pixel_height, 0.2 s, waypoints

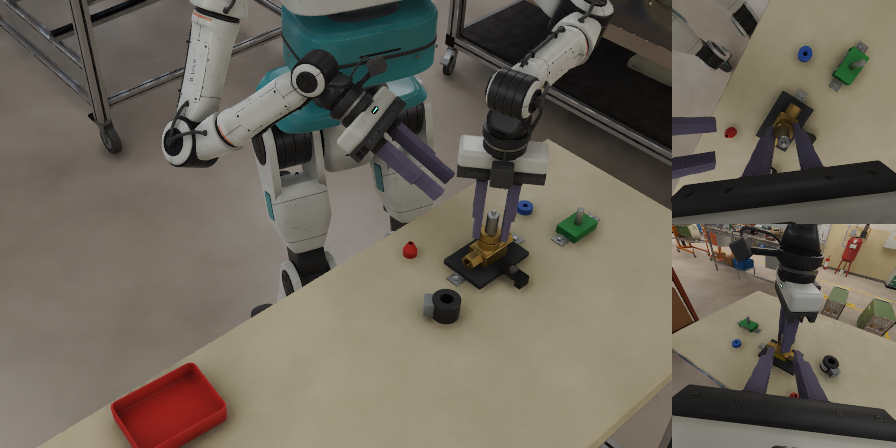R 163 873 1063, 76 54 -37, -44 0 -90, 35. L 246 938 1022, 0 100 0, 99 0 -16, 32. Base. Camera 1004, 0 67 74, 100 0 0

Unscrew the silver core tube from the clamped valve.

R438182131500500500500 L491229066500445500490 B500500500
